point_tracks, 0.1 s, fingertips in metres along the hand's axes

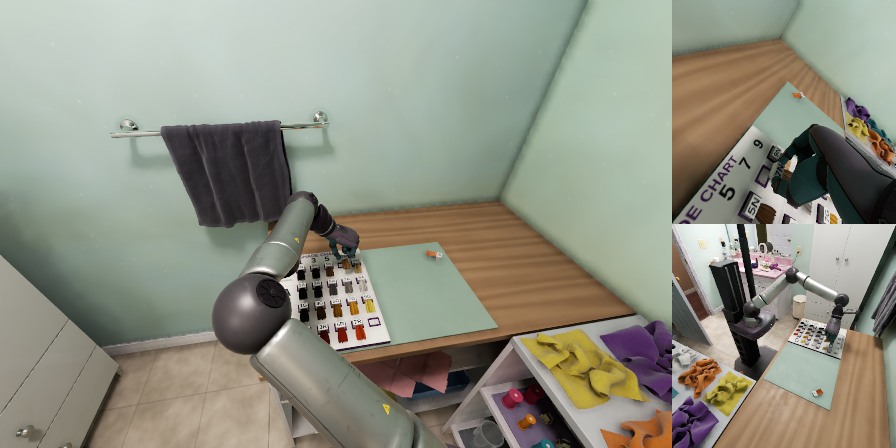R 26 97 808, 0 79 61, 98 -12 15, 9, tips 15 29 124, 15 62 125, 7 45 63, -10 43 56, -22 42 51. Base. Camera 639, 0 -79 -61
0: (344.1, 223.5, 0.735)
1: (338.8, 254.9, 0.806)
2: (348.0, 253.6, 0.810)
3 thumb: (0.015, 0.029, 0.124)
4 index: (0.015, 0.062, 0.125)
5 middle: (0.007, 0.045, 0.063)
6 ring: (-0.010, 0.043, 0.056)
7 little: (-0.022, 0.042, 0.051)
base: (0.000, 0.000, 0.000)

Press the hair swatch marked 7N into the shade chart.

0: (342.3, 226.3, 0.744)
1: (338.6, 256.8, 0.816)
2: (344.8, 256.0, 0.819)
3 thumb: (0.016, 0.044, 0.119)
4 index: (0.017, 0.047, 0.120)
5 middle: (0.007, 0.044, 0.063)
6 ring: (-0.010, 0.044, 0.056)
